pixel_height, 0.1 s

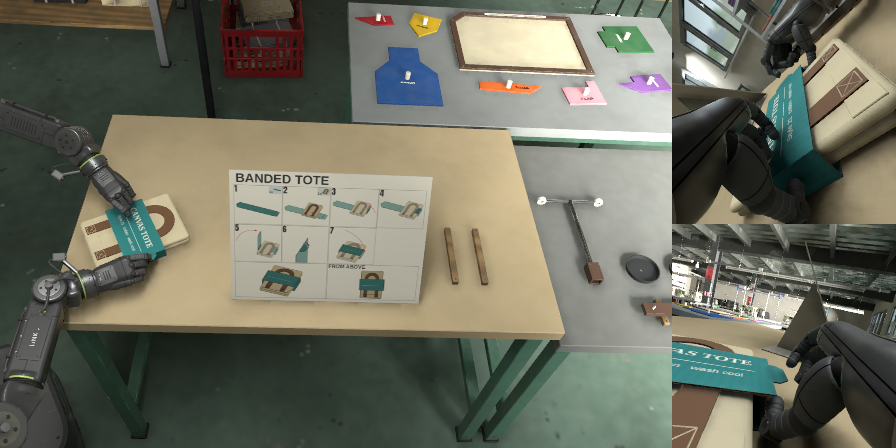R -371 1131 755, 42 66 62, 81 -58 7, 21, tips 13 16 90, 14 63 91, 5 36 62, -8 34 55, -18 33 50. L -441 1137 901, 33 94 -12, -61 31 72, 30, tips 13 -10 91, 13 -69 91, 5 -37 62, -9 -33 55, -18 -33 50. Base. Camera 1157, 5 79 62, 100 -6 0

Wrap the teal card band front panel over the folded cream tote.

R140261027501487499501t500500500i500500500m500500501r500500500l500500500 L124212020500500500501t500500500i500500500m500500500r500500500l500500500 B500500500
